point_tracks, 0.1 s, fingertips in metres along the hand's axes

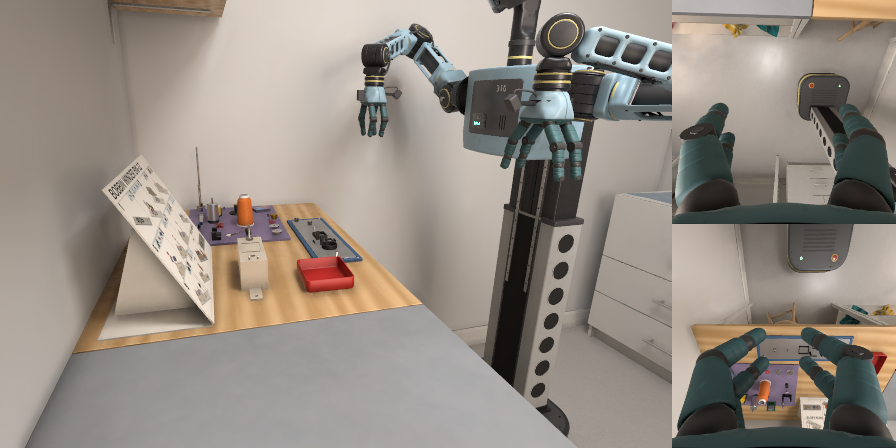R 113 -288 1290, -2 96 29, 31 28 -91, 35, tips 19 -26 131, 19 25 131, -19 25 131, -19 -26 131. L 373 -105 764, -2 96 29, -32 -28 91, 112, tips 19 66 131, 19 -66 131, -19 -66 131, -19 66 131. Base. Camera 406, 2 -96 -29
0: (373.0, 90.2, 1.255)
1: (367.8, 130.0, 1.315)
2: (374.8, 131.3, 1.265)
3 thumb: (0.019, -0.026, 0.131)
4 index: (0.019, 0.025, 0.131)
5 middle: (-0.019, 0.025, 0.131)
6 ring: (-0.019, -0.026, 0.131)
10: (548.1, 98.1, 0.729)
11: (512.2, 160.9, 0.824)
12: (566.6, 172.1, 0.704)
13 thumb: (0.019, 0.066, 0.131)
14 index: (0.019, -0.066, 0.131)
15 middle: (-0.019, -0.066, 0.131)
16 ring: (-0.019, 0.066, 0.131)
base: (0.000, 0.000, 0.000)

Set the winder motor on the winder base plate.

0: (372.6, 90.3, 1.255)
1: (367.4, 130.1, 1.315)
2: (374.5, 131.5, 1.265)
4 index: (0.019, 0.026, 0.131)
5 middle: (-0.019, 0.026, 0.131)
10: (547.4, 98.2, 0.730)
11: (511.6, 160.9, 0.824)
12: (565.9, 172.1, 0.705)
base: (0.017, -0.032, 0.113)
